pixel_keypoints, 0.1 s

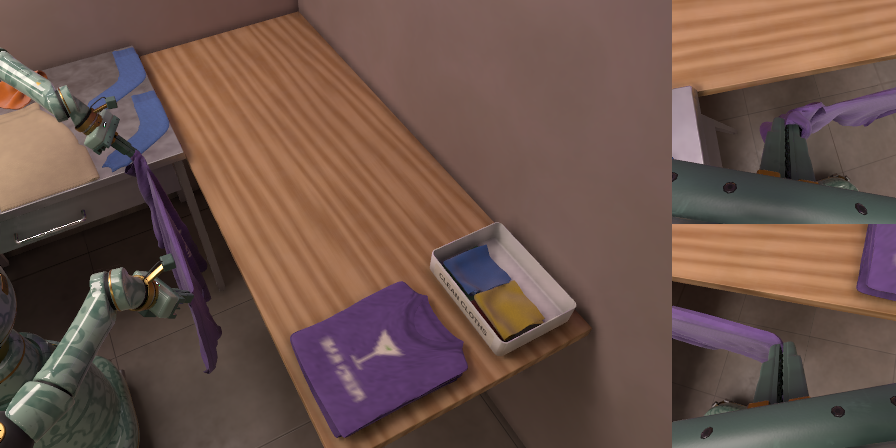R -328 158 1176, 39 17 90, 78 46 -42, 2. L -548 -191 1457, 60 51 62, 2 76 -65, 2. Base. Camera 1984, -3 -64 -77

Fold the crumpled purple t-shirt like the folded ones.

R311602500348605499352609501 L259353501297397503299391499 B507499500
